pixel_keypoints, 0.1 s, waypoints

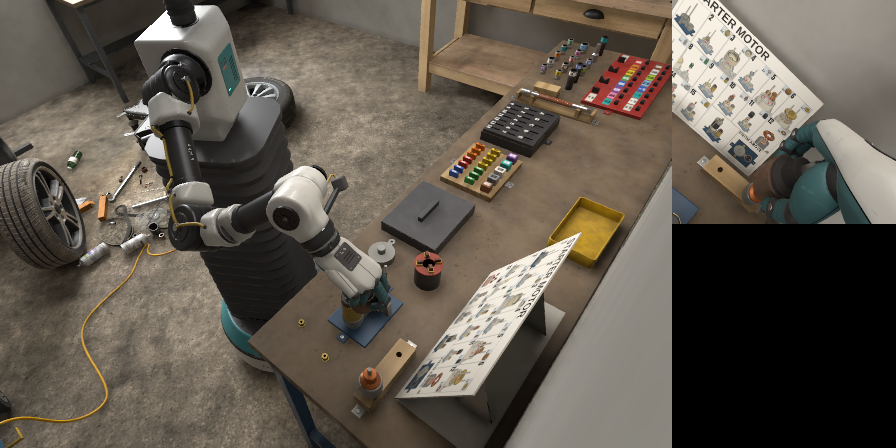R 49 129 804, 10 67 73, 84 35 -43, 41, tips 16 17 125, 25 73 125, 7 73 125, -10 43 56, -22 42 51. Base. Camera 970, -10 -67 -73

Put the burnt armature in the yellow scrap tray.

R521542499515595495536612502t504540486i497479494m499480493r500500500l500500500 B565543548
